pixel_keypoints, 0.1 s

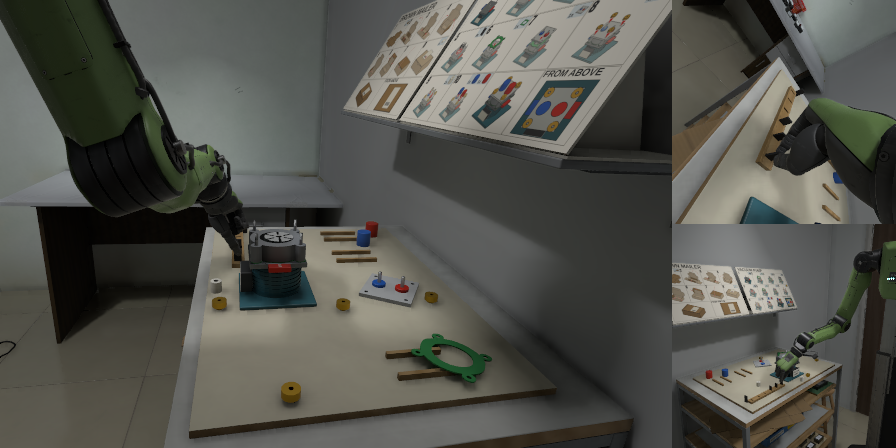R -208 50 869, 31 88 35, -18 -31 93, 0, tips 16 38 124, 17 52 126, 7 44 68, -10 40 60. Base. Camera 1193, 7 -95 -30

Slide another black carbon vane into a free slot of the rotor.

R378440490401520491401516491t501508497i501492497m500500497r500500499 B500500500
